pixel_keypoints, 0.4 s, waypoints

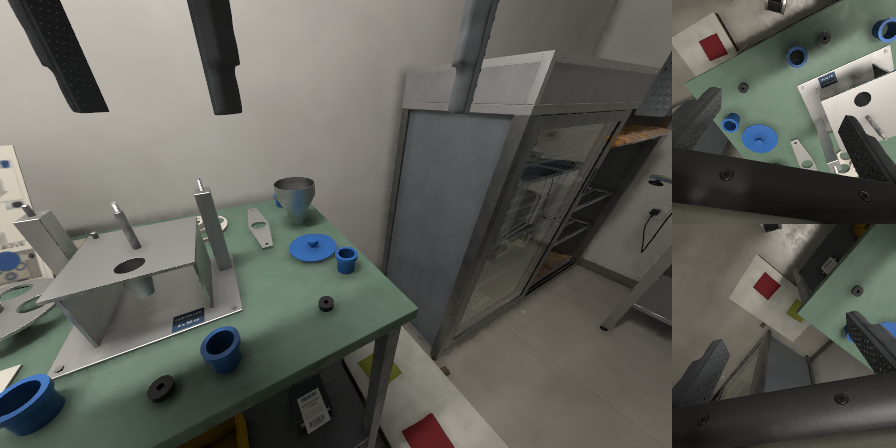R 150 -87 150, 0 87 49, -98 -10 16, 110. L -135 -93 162, 0 87 49, -98 -9 16, 110. Base. Head 11 30. Camera 356, 0 -87 -49

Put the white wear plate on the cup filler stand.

R859052499 L207059495 B500500591
